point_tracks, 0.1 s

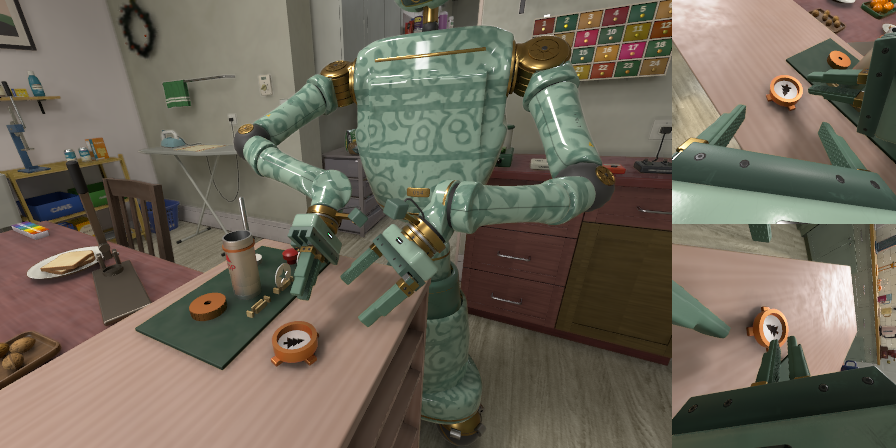R -58 112 522, -24 86 -46, -41 -52 -75, 12. L 35 113 495, -73 67 9, -22 -36 91, 102. Base. Camera 379, -6 -92 -38
0: (319.4, 228.1, 0.577)
1: (305.1, 292.8, 0.534)
2: (295.8, 286.1, 0.510)
10: (413.6, 243.5, 0.483)
11: (347.2, 274.1, 0.550)
12: (368.9, 318.1, 0.439)
base: (0.000, 0.000, 0.000)

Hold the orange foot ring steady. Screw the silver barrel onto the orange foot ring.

0: (312.9, 201.9, 0.574)
1: (302.3, 266.6, 0.540)
2: (288.9, 260.3, 0.519)
10: (413.5, 243.4, 0.484)
11: (347.1, 274.1, 0.550)
12: (368.9, 318.0, 0.440)
